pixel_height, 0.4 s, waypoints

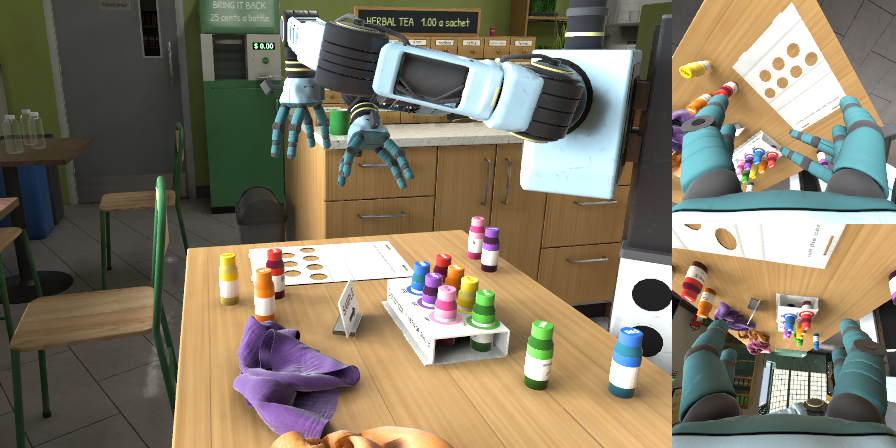R 79 242 1109, 11 73 -67, 96 10 27, 112, tips 19 -66 131, 19 66 131, -19 66 131, -19 -66 131. L -67 183 1122, 0 100 0, 49 0 87, 112, tips 19 66 131, 19 -66 131, -19 -66 131, -19 66 131. Base. Camera 436, 0 29 96, 100 0 0

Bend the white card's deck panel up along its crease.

R362173182572505496500t500500500i500500500m500500500r500500500 L301145253500500500500 B500500500
